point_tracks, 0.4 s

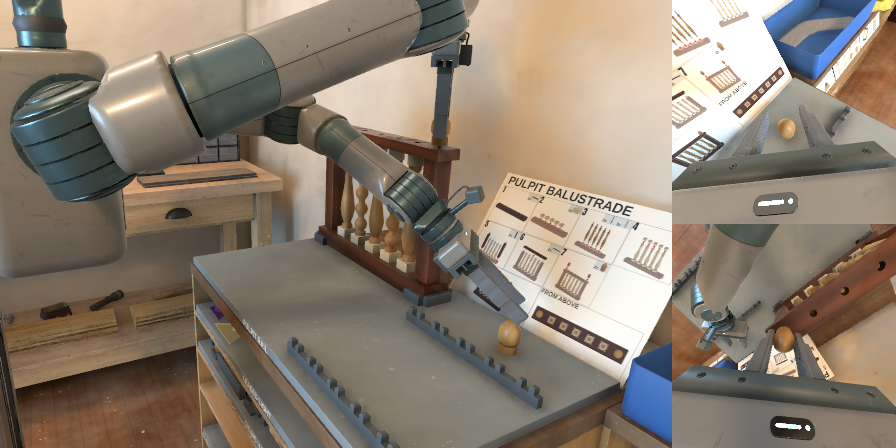R 203 -182 1007, -2 95 31, 26 -29 92, 36. L 308 141 883, 70 72 2, -26 28 -92, 56. Base. Camera 497, 3 -95 -30
0: (445.1, 64.9, 0.970)
1: (438.5, 131.3, 0.981)
2: (440.6, 127.6, 1.033)
10: (466.9, 255.3, 0.880)
11: (517.1, 315.5, 0.848)
12: (514.3, 296.3, 0.918)
base: (0.000, 0.000, 0.000)

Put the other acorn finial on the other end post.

0: (445.2, 65.6, 0.970)
1: (438.9, 131.6, 0.987)
2: (440.5, 128.7, 1.028)
10: (466.1, 257.5, 0.884)
11: (516.0, 317.6, 0.851)
12: (513.3, 298.4, 0.921)
